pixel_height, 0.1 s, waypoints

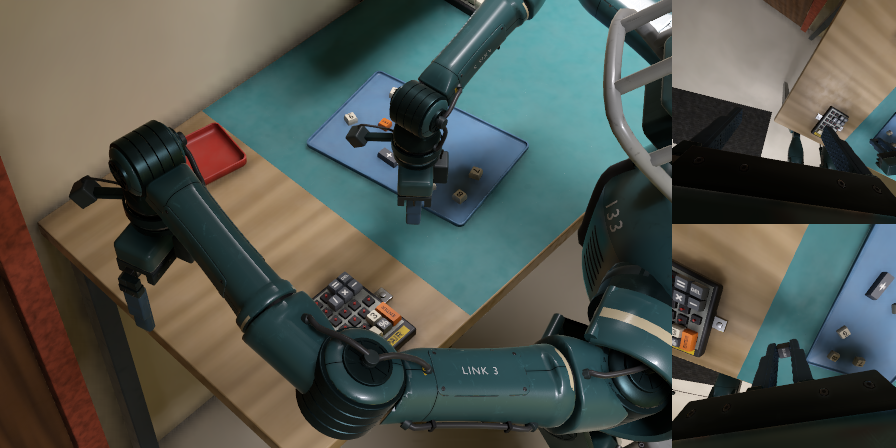R 91 1266 1038, 1 100 0, 7 0 100, 18. L -202 1034 747, 0 100 0, 48 0 88, 110. Base. Camera 1340, -1 78 62, 100 2 0

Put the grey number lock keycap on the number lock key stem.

R398226072500483501494 L173281305500500500500 B500500500
